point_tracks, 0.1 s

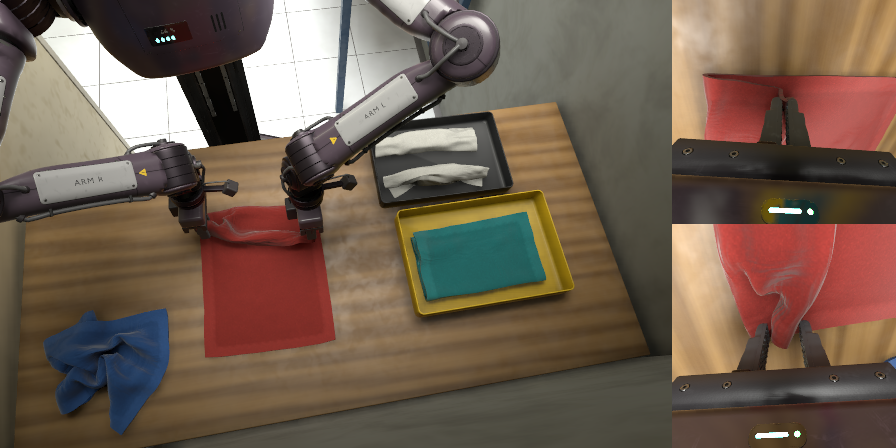R -294 5 1023, -1 49 87, 16 86 -49, 32. L -55 18 1009, 2 57 82, 16 81 -56, 4. Base. Camera 1012, 3 -33 -94
0: (188.9, 196.0, 0.918)
1: (203.0, 215.4, 1.035)
2: (203.6, 235.5, 1.010)
10: (306.1, 197.5, 0.910)
11: (310.8, 235.6, 1.002)
12: (309.3, 226.6, 1.015)
base: (0.000, 0.000, 0.000)

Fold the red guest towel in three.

0: (188.7, 199.4, 0.914)
1: (202.8, 214.7, 1.033)
2: (203.8, 235.5, 1.011)
10: (305.9, 197.6, 0.910)
11: (310.4, 234.9, 1.003)
12: (309.2, 227.4, 1.014)
